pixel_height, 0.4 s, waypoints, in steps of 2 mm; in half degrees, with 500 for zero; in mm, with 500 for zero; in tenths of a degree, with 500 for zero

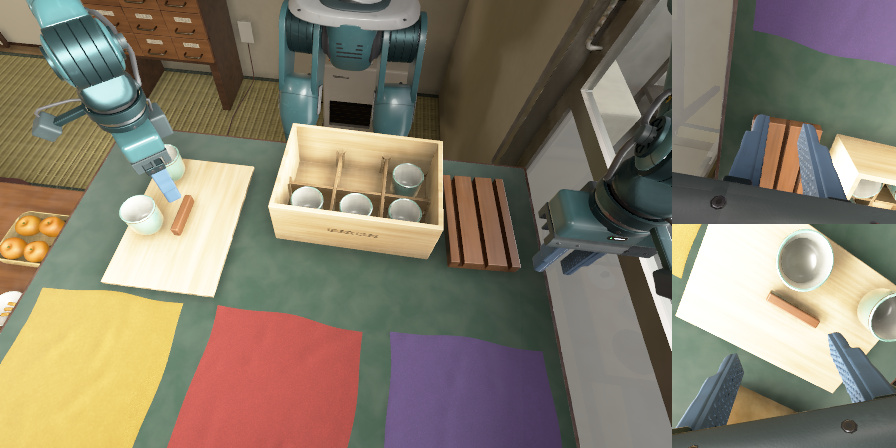R -265 449 358, 0 100 0, -59 0 81, 74. L 294 419 201, 0 100 0, -99 0 13, 26. Base. Camera 1342, 2 85 52, 100 -2 0

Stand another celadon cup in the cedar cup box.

R122186436500500500500 B500500500
